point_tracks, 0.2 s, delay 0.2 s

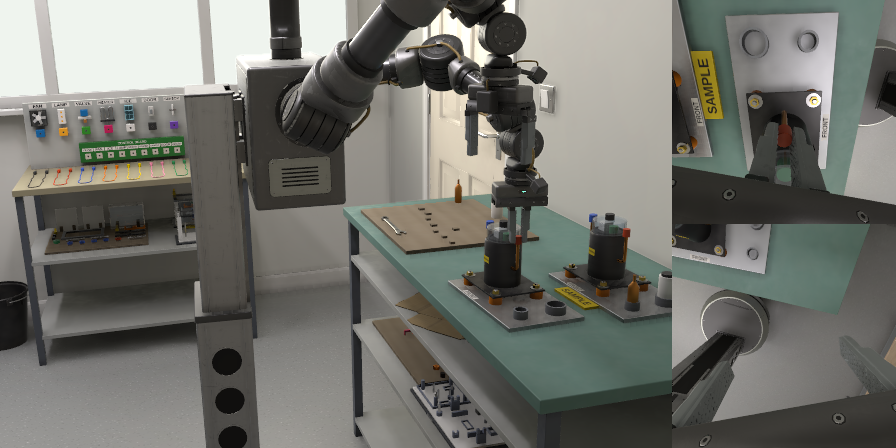R 291 -127 1395, 3 96 28, 64 19 -74, 110. L 397 28 1694, 3 96 27, -100 4 -2, 14. Base. Camera 666, -3 -96 -28
0: (499.2, 84.3, 1.362)
1: (469.5, 147.6, 1.443)
2: (527.4, 156.5, 1.347)
10: (518.9, 182.0, 1.662)
11: (509.4, 236.1, 1.694)
12: (524.9, 235.5, 1.695)
base: (0.000, 0.000, 0.000)

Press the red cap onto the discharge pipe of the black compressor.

0: (500.1, 84.7, 1.362)
1: (470.3, 147.9, 1.443)
2: (528.3, 157.0, 1.347)
10: (519.1, 188.4, 1.667)
11: (510.9, 242.1, 1.699)
12: (523.3, 241.7, 1.700)
